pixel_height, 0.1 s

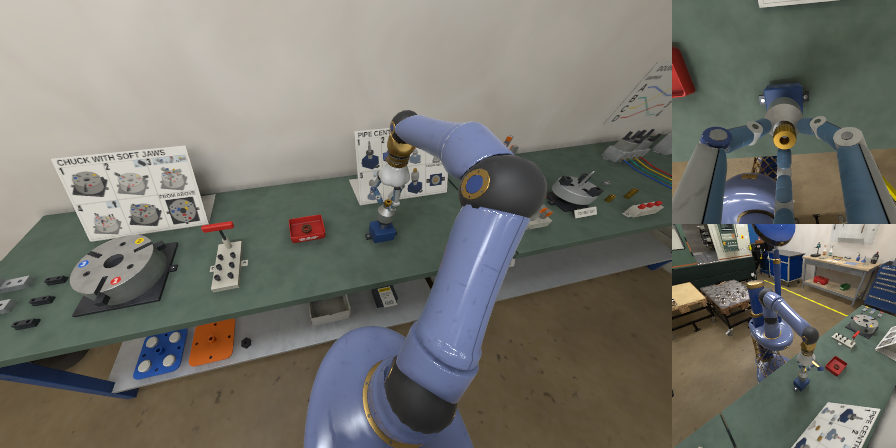R 174 495 561, 0 100 1, 93 0 -37, 35, tips 0 -25 147, 22 13 147, -22 13 147. Base. Head -5 47. Camera 666, 0 73 68, 100 0 0

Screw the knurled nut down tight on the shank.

R387201171500443499501t500500500i500500500m500500500
